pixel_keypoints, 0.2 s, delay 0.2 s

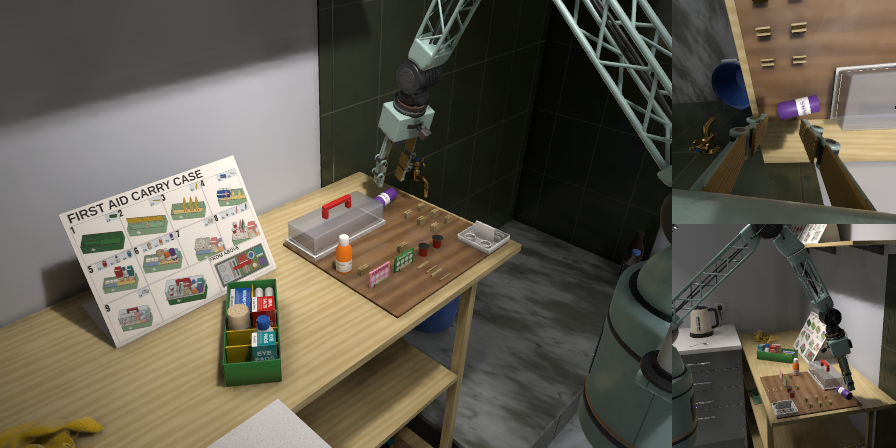R 160 -145 1673, -14 69 71, -86 27 -44, 64. Camera 847, 0 -85 -52

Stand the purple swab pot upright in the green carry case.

R565378502564419504543430499
